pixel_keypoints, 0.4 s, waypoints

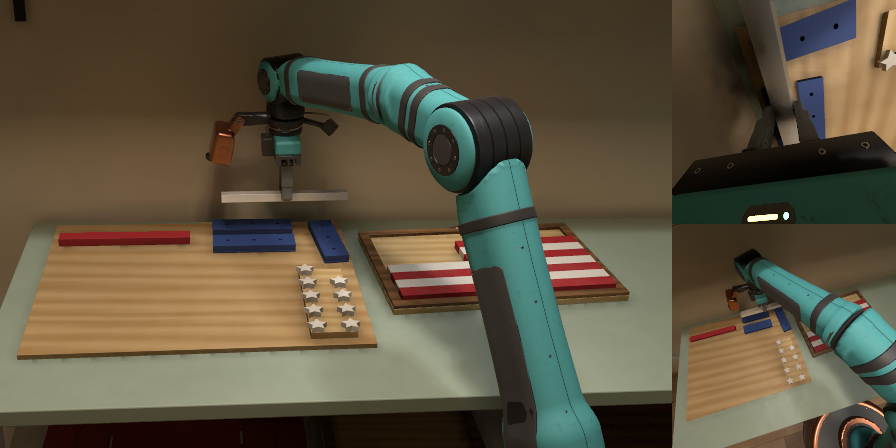R -97 -66 1803, -2 89 45, 16 45 -88, 28. Camera 823, 5 -90 -43

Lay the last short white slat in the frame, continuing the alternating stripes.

R532362510530447502534456506
